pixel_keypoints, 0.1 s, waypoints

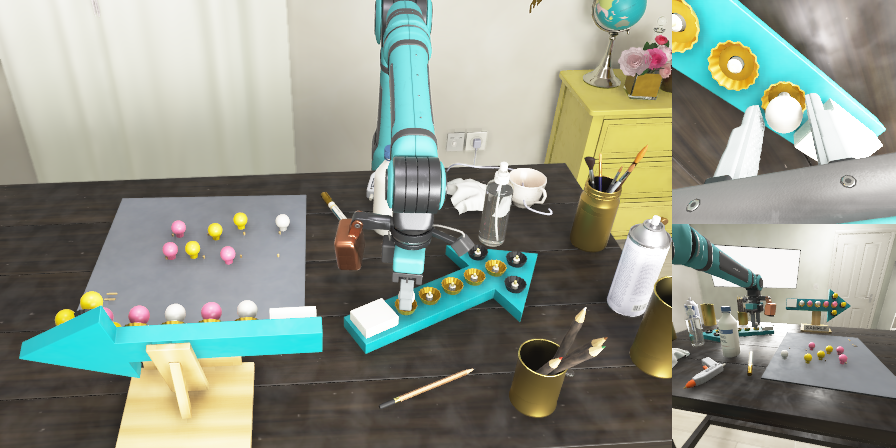R 121 120 1130, 1 80 60, -16 59 -79, 36. Camera 834, 0 -80 -60

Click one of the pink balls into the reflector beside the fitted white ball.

R573521500570587500568619500
